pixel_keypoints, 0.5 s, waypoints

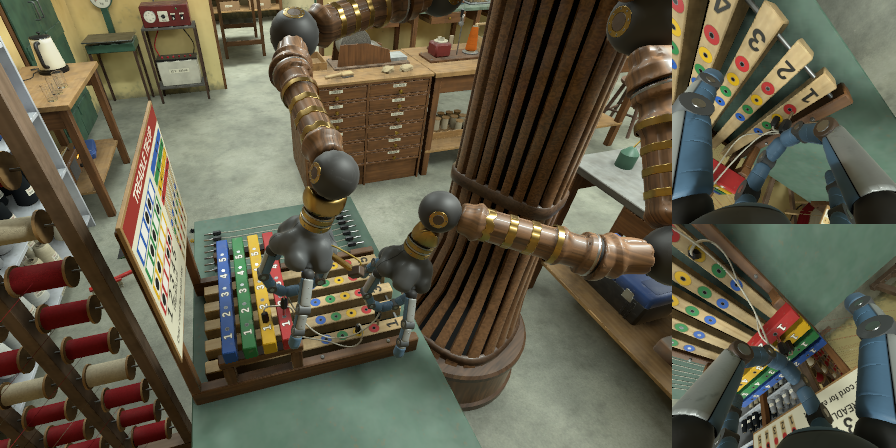R -103 139 789, -36 78 51, -90 -14 -42, 0, tips 0 -7 166, 115 0 177, 0 7 166, -115 0 177. L 102 196 906, -35 78 52, 90 13 42, 0, tips 0 6 166, 116 0 177, 0 -8 166, -115 0 177. Base. Camera 853, -1 -77 -63

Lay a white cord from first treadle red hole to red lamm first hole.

R467534502t500516485i500500500m501476480r499500500 L565568501547623503537623499t500484486i500500500m499524480r500500500 B500500500
